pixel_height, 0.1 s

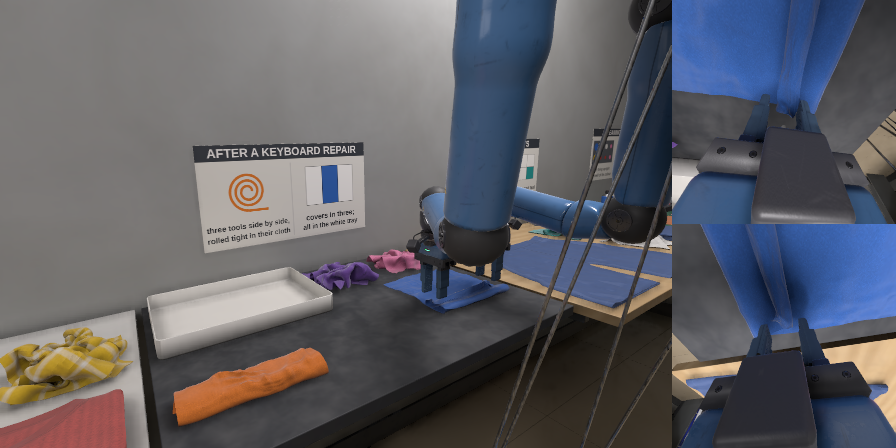R 414 347 949, 0 100 0, -51 0 86, 40. L 234 347 842, 0 100 0, 51 0 -86, 40. Base. Camera 388, -1 20 98, 100 4 0

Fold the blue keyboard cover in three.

R486268054500500500500 L432284053500500500500 B500500500
